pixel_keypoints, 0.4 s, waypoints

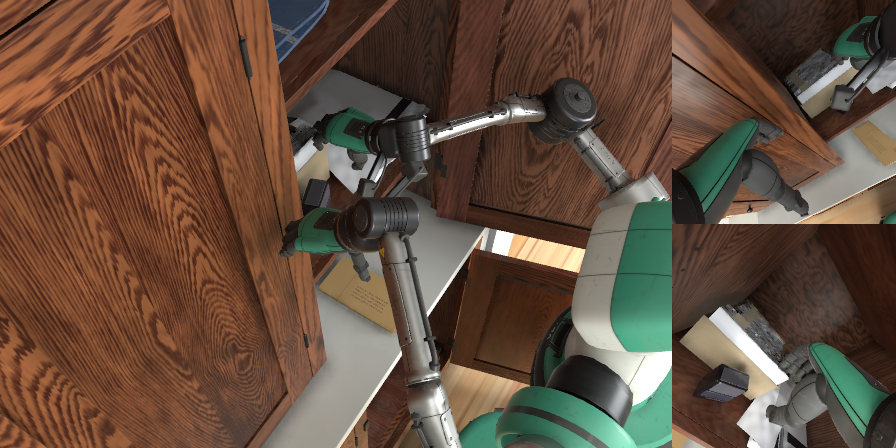R 6 -130 1217, -9 24 97, -84 -54 6, 60, tips 15 10 125, 21 85 126, 4 84 125, -12 83 122, -27 85 109. L -6 49 994, 6 58 81, 82 44 -37, 96, tips 15 12 123, 21 -106 124, 4 -106 125, -13 -107 122, -28 -104 102. Camera 1423, -6 -58 -81

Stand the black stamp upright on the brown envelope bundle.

R501419530501459532468431520t500501500i500497500m500498500r500500500l500500500 L490476500
